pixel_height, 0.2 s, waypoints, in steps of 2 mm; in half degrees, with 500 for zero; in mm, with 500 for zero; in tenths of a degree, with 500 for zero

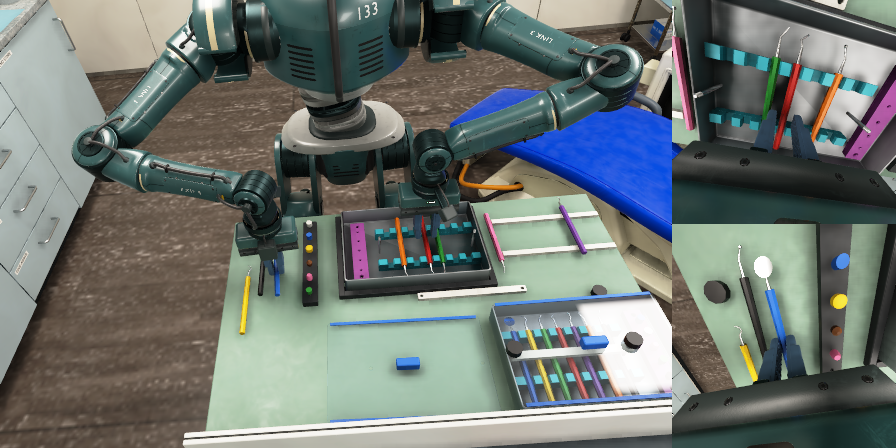R -183 767 618, 0 100 1, 99 0 11, 9. L 125 757 686, 0 100 0, -100 0 -3, 22. Base. Camera 1647, -6 72 69, 100 8 0

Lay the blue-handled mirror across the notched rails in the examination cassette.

R268239482500501501491 L427203484499500500502 B500500500
